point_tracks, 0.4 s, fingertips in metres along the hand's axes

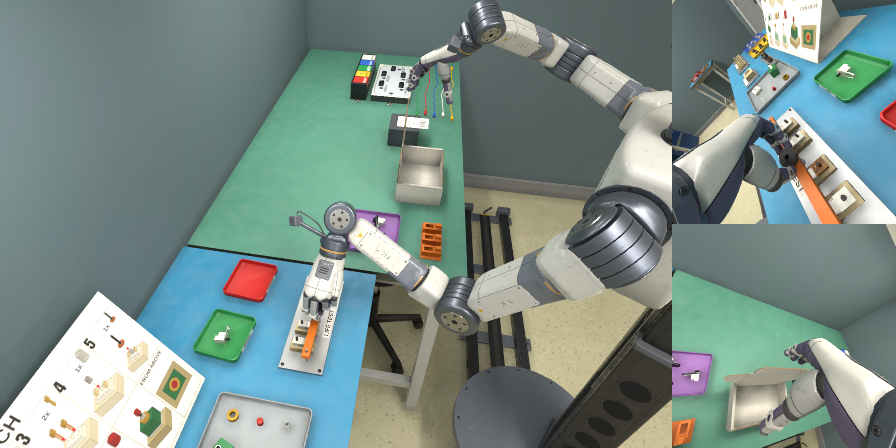R 246 -344 1139, -1 74 67, -76 -44 48, 96, tips 15 -12 123, 21 106 124, 4 106 125, -13 107 122, -28 104 102. L -42 191 1007, 0 73 69, 36 -64 68, 22, tips 14 -28 124, 23 -66 125, 6 -64 124, -10 -43 56, -22 -41 51. Camera 886, 0 -74 -67
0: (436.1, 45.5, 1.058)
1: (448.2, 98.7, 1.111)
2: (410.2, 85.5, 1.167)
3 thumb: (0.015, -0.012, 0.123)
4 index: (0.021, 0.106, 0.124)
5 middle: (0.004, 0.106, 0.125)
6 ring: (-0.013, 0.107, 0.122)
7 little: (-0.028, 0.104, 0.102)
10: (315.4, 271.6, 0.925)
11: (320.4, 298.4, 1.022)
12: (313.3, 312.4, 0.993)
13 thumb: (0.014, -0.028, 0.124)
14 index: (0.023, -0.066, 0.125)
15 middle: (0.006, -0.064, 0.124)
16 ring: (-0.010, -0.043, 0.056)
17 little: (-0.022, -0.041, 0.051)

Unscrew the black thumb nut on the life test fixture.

0: (435.4, 45.8, 1.059)
1: (447.5, 98.9, 1.112)
2: (409.6, 85.7, 1.168)
10: (314.1, 271.8, 0.925)
11: (312.9, 301.6, 1.015)
12: (318.1, 310.3, 0.997)
13 thumb: (0.020, -0.047, 0.118)
14 index: (0.022, -0.060, 0.123)
15 middle: (0.006, -0.061, 0.122)
17 little: (-0.021, -0.041, 0.051)
